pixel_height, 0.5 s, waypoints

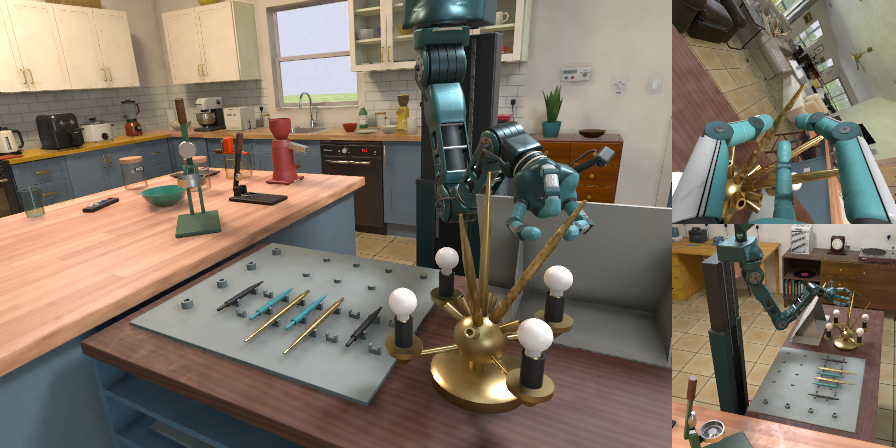R 286 205 566, -32 21 -92, -88 -44 20, 32, tips 0 -24 152, 21 12 152, -21 12 152. Base. Camera 481, -2 31 95, 100 6 0

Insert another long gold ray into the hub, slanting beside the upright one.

R488213271525519493499t500500500i500500500m501500500 B500500500
